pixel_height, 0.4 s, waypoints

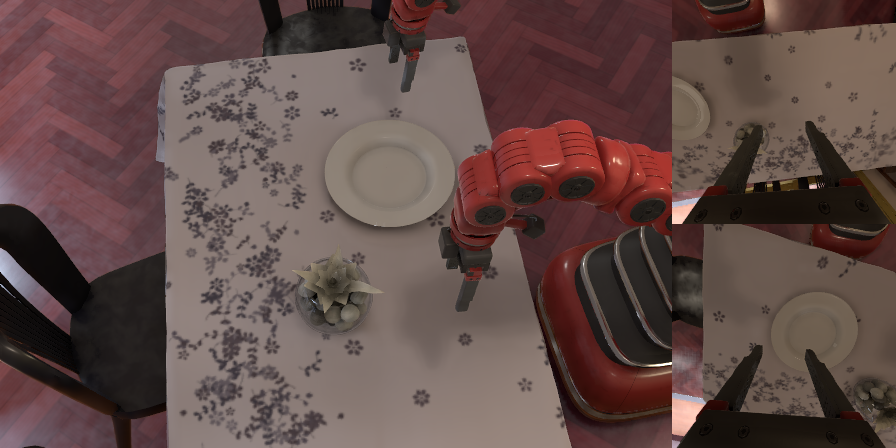R 88 1207 1061, -8 100 4, 28 6 -96, 62. L 151 1109 557, -6 100 -6, 12 -5 -99, 62. Camera 1435, -2 86 51, 100 3 0

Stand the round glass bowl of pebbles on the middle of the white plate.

R386104214517459536500 L437292288475538527500
